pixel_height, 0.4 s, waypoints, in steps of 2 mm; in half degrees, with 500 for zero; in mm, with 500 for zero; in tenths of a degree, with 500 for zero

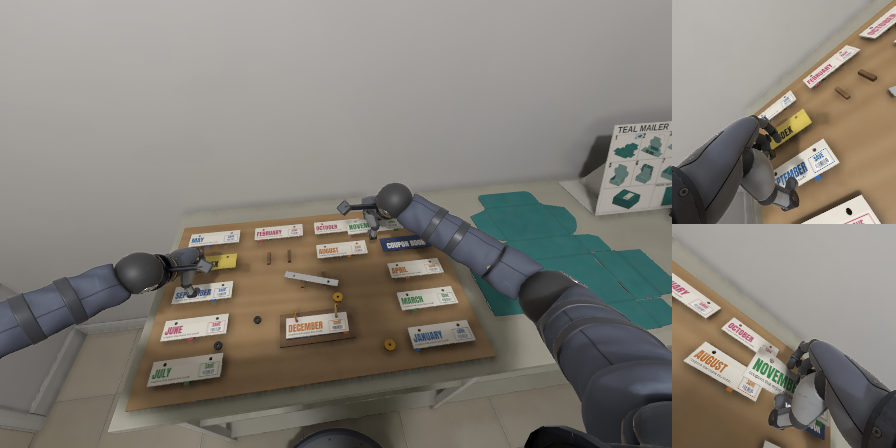R 91 573 516, 0 100 0, -13 0 99, 25, tips 16 19 107, 16 75 107, 6 44 69, -10 41 62, -22 39 56. L -346 607 370, 0 100 1, 13 0 -99, 37, tips 15 -11 113, 15 -83 114, 6 -43 74, -10 -40 66, -22 -39 59. Base. Camera 1550, 0 73 68, 100 0 0

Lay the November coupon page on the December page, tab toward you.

R328265486499500500498t500501499i500498499m500500501r500500500l500500500 L200278472500500500499t500500500i500500500m500500500r500501499l500500500 B500500500
